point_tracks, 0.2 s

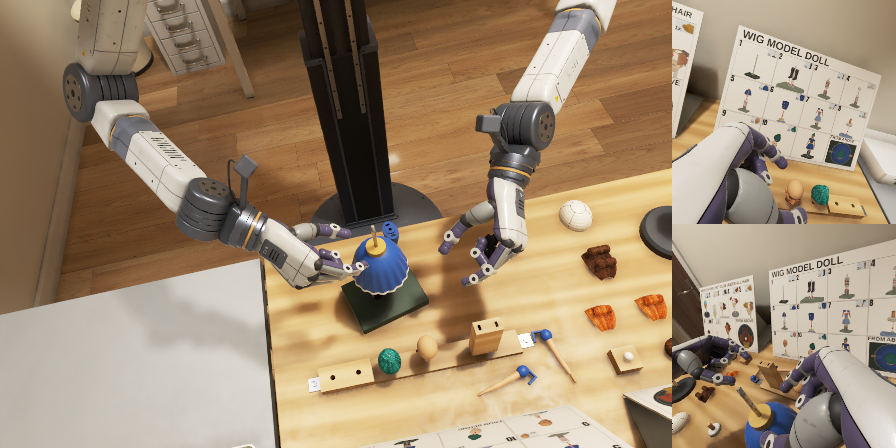R 23 39 767, 84 -3 54, 39 73 -56, 29, tips 15 16 124, 15 77 125, 6 44 74, -10 40 66, -21 40 59. L 181 58 753, -65 66 37, -41 -72 56, 29, tips 15 -16 124, 15 -77 126, 7 -43 74, -10 -40 66, -22 -39 59. Base. Camera 861, -15 -55 -82
0: (278.6, 254.3, 0.702)
1: (344.0, 237.0, 0.781)
2: (357.1, 261.9, 0.754)
3: (0.015, 0.016, 0.124)
4: (0.015, 0.077, 0.125)
5: (0.006, 0.044, 0.074)
6: (-0.010, 0.040, 0.066)
7: (-0.021, 0.040, 0.059)
10: (521.5, 207.5, 0.708)
11: (448.6, 249.8, 0.766)
12: (466.5, 275.0, 0.739)
13: (0.015, -0.016, 0.124)
14: (0.015, -0.077, 0.126)
15: (0.007, -0.043, 0.074)
16: (-0.010, -0.040, 0.066)
17: (-0.022, -0.039, 0.059)
base: (0.000, 0.000, 0.000)

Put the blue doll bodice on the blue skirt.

0: (275.5, 254.2, 0.700)
1: (341.4, 236.9, 0.778)
2: (354.4, 261.6, 0.751)
3: (0.016, 0.016, 0.124)
5: (0.006, 0.044, 0.073)
10: (521.8, 207.7, 0.708)
11: (448.9, 250.0, 0.766)
12: (466.8, 275.1, 0.739)
13: (0.015, -0.017, 0.124)
14: (0.015, -0.077, 0.125)
16: (-0.010, -0.041, 0.066)
17: (-0.021, -0.039, 0.059)
